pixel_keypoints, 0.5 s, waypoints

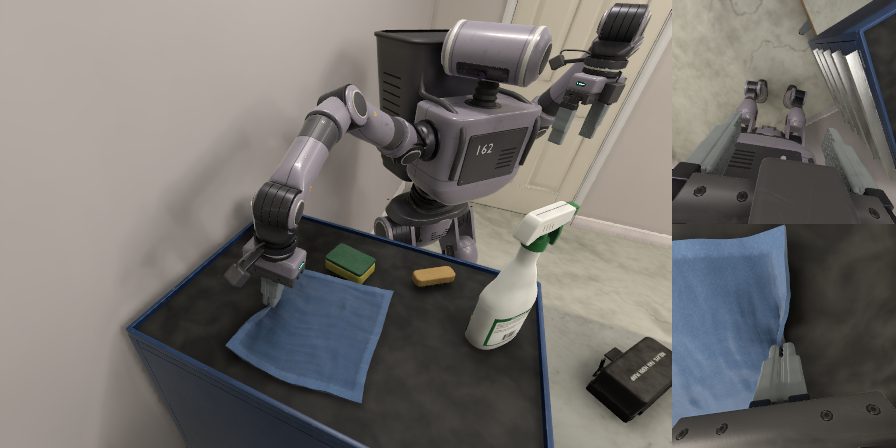R -119 135 618, -16 77 61, -92 -34 18, 3. L 518 -196 727, -3 82 58, -91 22 -36, 94. Camera 1467, 3 -82 -58

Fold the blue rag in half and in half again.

R503567449485631463476624458 L760278500
